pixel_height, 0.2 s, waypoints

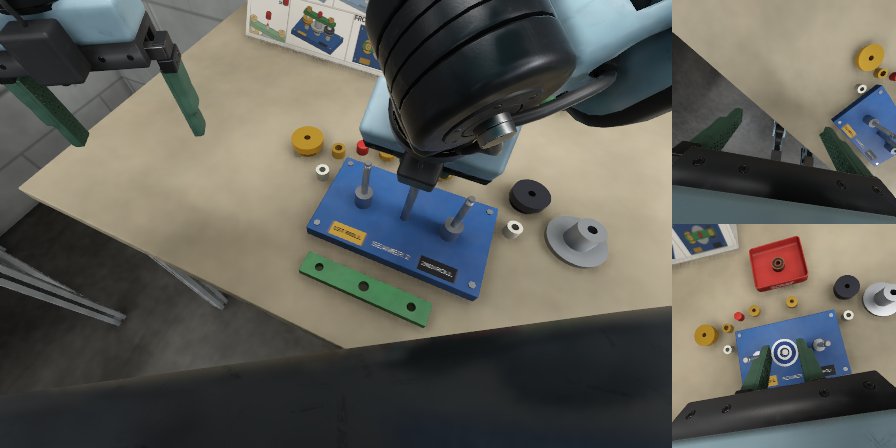R 102 260 233, 22 86 45, 91 -1 -42, 35. L -205 218 242, 0 100 0, 99 0 13, 110. Camera 403, 0 86 50, 100 0 0

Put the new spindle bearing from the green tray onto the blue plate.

R422164137500500500489 L135125185
